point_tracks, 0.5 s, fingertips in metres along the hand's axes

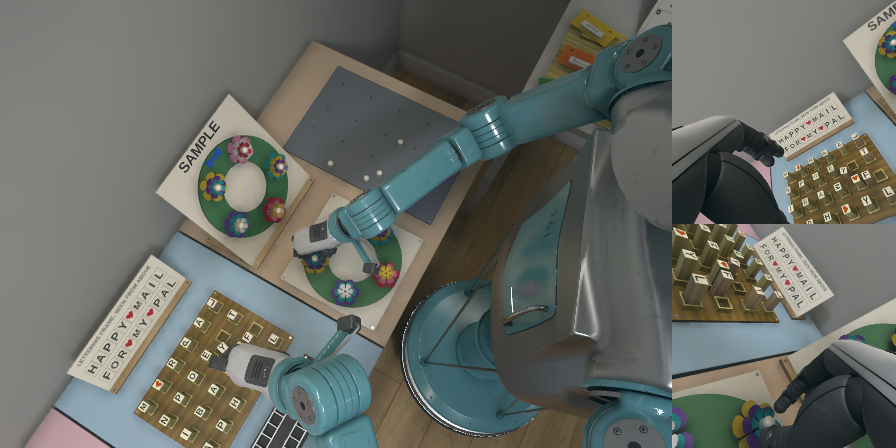R -42 64 1084, 2 35 94, -100 1 2, 7, tips 15 32 125, 16 64 125, 7 44 71. L -100 208 766, 2 34 94, 97 23 -11, 96, tips 15 12 123, 21 -106 124, 4 -106 125. Base. Camera 1092, -2 -34 -94
0: (310.7, 235.4, 0.972)
1: (321.0, 254.7, 1.084)
2: (307.6, 254.9, 1.085)
3 thumb: (0.015, 0.032, 0.125)
4 index: (0.016, 0.064, 0.125)
5 middle: (0.007, 0.044, 0.071)
10: (250.9, 359.7, 0.654)
11: (304.0, 379.1, 0.760)
12: (226.5, 358.0, 0.772)
13 thumb: (0.015, 0.012, 0.123)
14 index: (0.021, -0.106, 0.124)
15 middle: (0.004, -0.106, 0.125)
base: (0.000, 0.000, 0.000)

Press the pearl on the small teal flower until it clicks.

0: (298.9, 234.7, 0.967)
1: (312.5, 254.1, 1.079)
2: (295.0, 254.3, 1.080)
3 thumb: (0.015, 0.026, 0.125)
4 index: (0.015, 0.068, 0.125)
5 middle: (0.007, 0.044, 0.074)
10: (251.0, 359.5, 0.654)
11: (304.1, 378.9, 0.760)
12: (226.7, 357.9, 0.772)
